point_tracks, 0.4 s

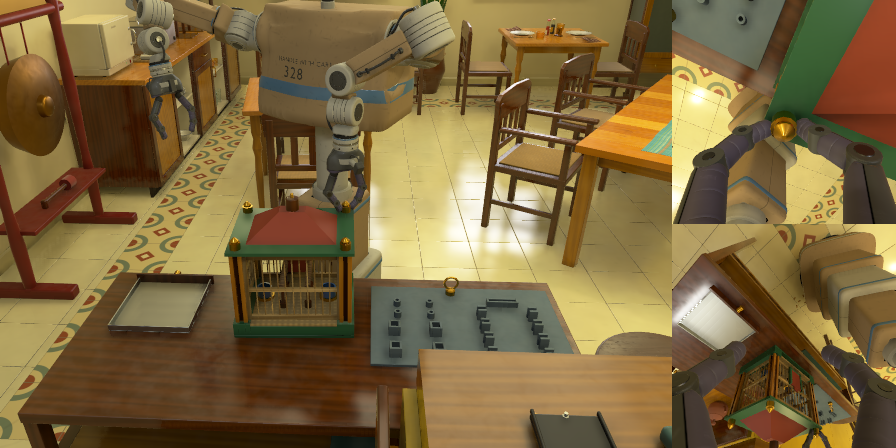R -432 -256 1554, 19 93 30, 69 -34 64, 69, tips 0 -43 146, 0 42 147. L 24 -47 1384, 1 88 47, -91 21 -36, 18, tips 0 18 146, 0 -17 146. Base. Camera 854, -1 -88 -47
0: (164.5, 84.8, 1.517)
1: (162.3, 133.0, 1.525)
2: (190.5, 125.3, 1.582)
3: (0.000, -0.043, 0.146)
4: (0.000, 0.042, 0.147)
10: (344.5, 157.5, 1.329)
11: (337.6, 205.3, 1.378)
12: (351.8, 202.3, 1.391)
13: (0.000, 0.018, 0.146)
14: (0.000, -0.017, 0.146)
base: (0.000, 0.000, 0.000)

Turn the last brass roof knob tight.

0: (164.5, 84.8, 1.517)
1: (162.3, 133.0, 1.525)
2: (190.6, 125.2, 1.582)
4: (0.000, 0.043, 0.147)
10: (345.0, 157.7, 1.328)
11: (340.9, 203.1, 1.388)
12: (349.6, 204.9, 1.379)
13: (0.000, 0.007, 0.142)
14: (0.000, -0.001, 0.140)
